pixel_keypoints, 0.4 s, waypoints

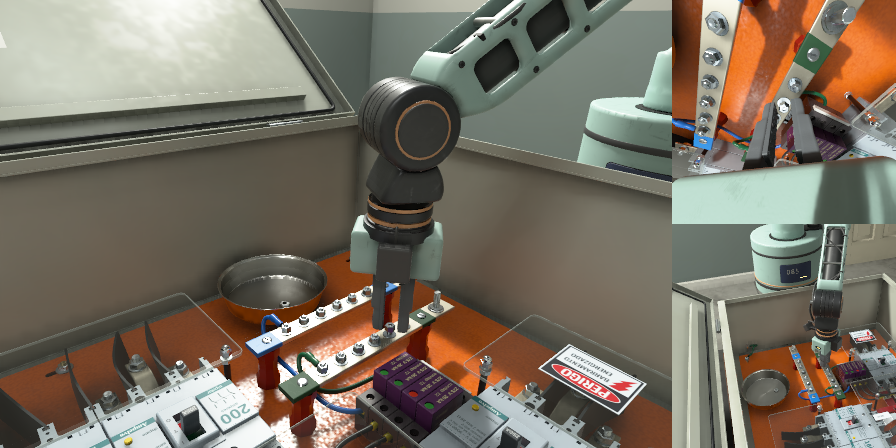R 59 120 510, -2 92 39, 98 9 -16, 15. Camera 1005, 2 -92 -39

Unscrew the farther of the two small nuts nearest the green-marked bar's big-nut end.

R559516502540658507563670496
